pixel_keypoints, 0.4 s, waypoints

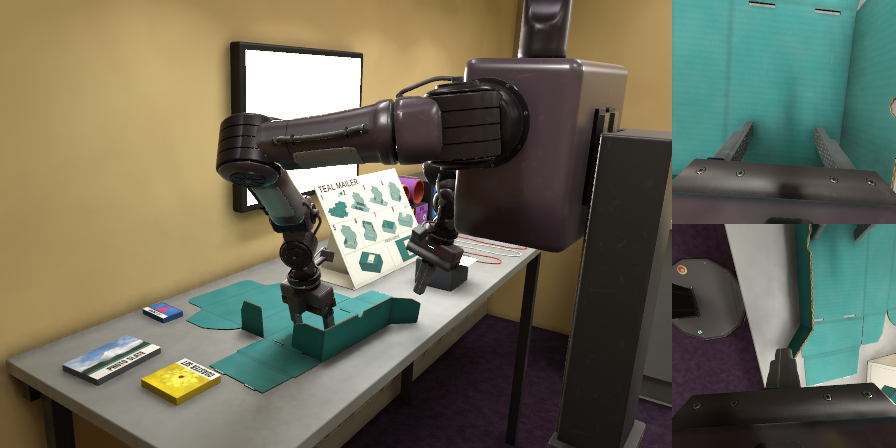R 186 142 1253, -28 90 33, -74 -42 52, 0. L -47 233 1220, 13 89 44, 78 18 -60, 80. Base. Camera 1474, 3 -97 -25

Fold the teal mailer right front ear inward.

R595560522581633521574626521 L469594501497675500459652503 B500500500
